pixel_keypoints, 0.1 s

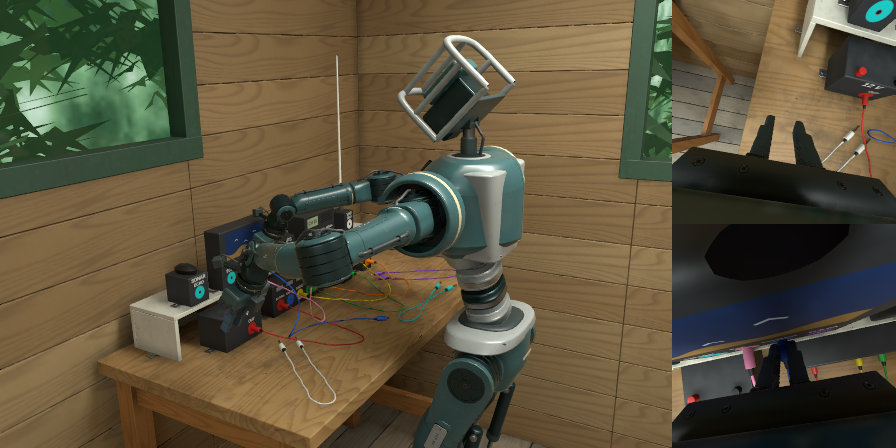R -227 122 1783, -38 80 47, 54 -23 81, 12. L -241 230 1404, -39 78 49, 54 -24 81, 27. Base. Camera 1559, -3 -97 -26

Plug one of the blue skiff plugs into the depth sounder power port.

R434512504418561508422558502 L411591501401642501387653501
